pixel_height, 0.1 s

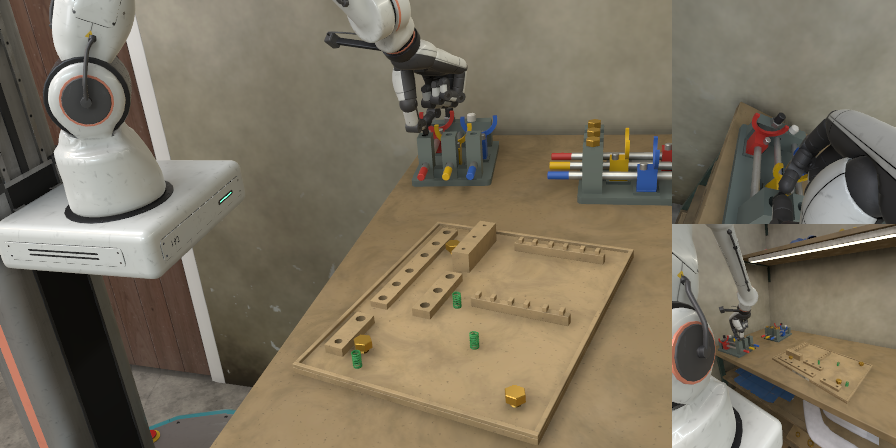R 115 433 1293, 4 100 5, 60 -6 80, 0, tips 24 52 155, 26 78 157, 9 63 90, -14 61 80, -31 59 73. Base. Camera 541, -6 42 90, 99 13 0

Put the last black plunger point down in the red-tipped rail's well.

R426130104t501503498i501497499m500500502r500499502l501499502 B500500500
